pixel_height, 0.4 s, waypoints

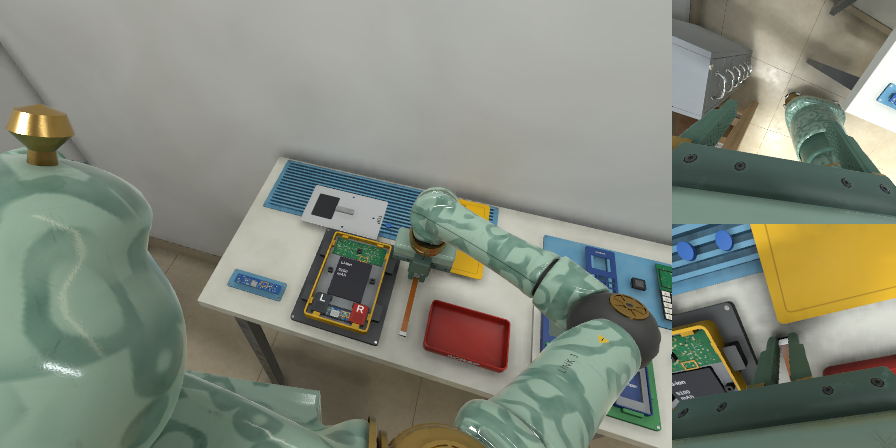R 160 737 399, 0 100 -1, 95 -1 -31, 13. L -440 618 389, 0 100 0, 99 0 -14, 110. Base. Camera 751, -1 81 59, 100 1 0

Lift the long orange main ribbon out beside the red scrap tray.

R416274013501500501510 L104250132 B500500500
